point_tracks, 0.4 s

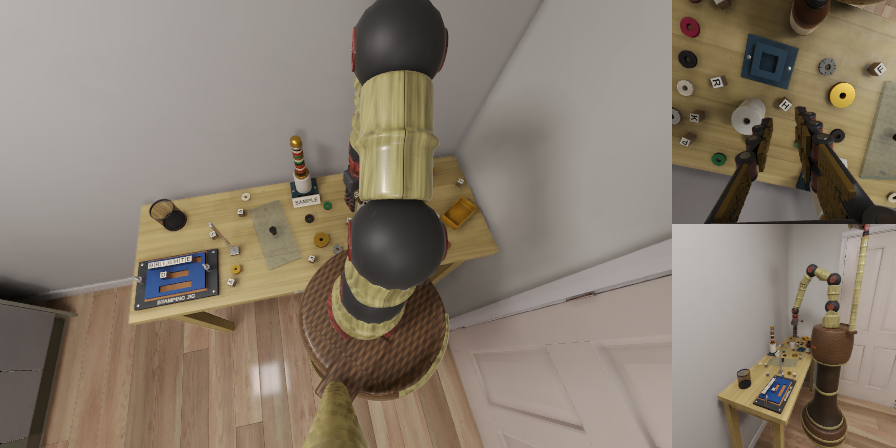R 69 -78 1003, -2 45 90, -87 43 -23, 29. Camera 1067, 0 -43 -90
0: (357.8, 181.2, 0.895)
1: (360.5, 198.1, 1.008)
2: (348.6, 203.7, 0.997)

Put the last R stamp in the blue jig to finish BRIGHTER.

0: (383.1, 184.6, 0.950)
1: (382.6, 199.5, 1.065)
2: (373.0, 206.5, 1.051)
